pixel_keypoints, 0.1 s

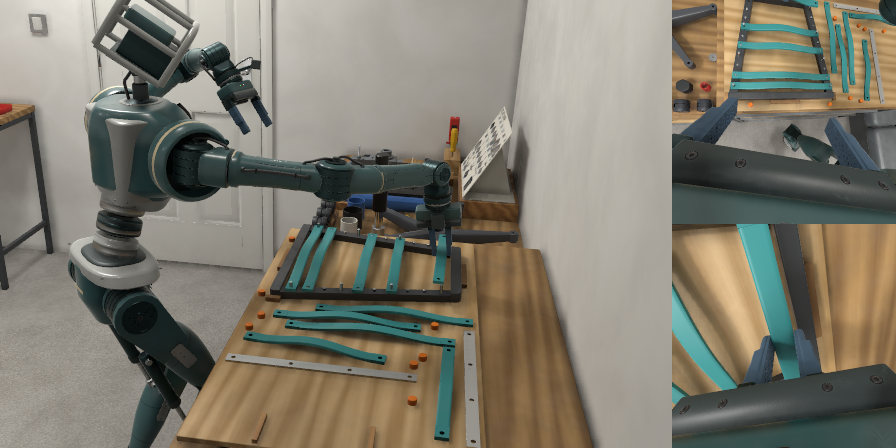R 270 68 1813, 13 93 36, 97 -5 -22, 26. L -209 -259 1863, 51 86 5, -39 28 -88, 110. Base. Camera 1641, 3 -92 -38

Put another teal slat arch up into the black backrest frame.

R602475508602539506610538509 L397293500
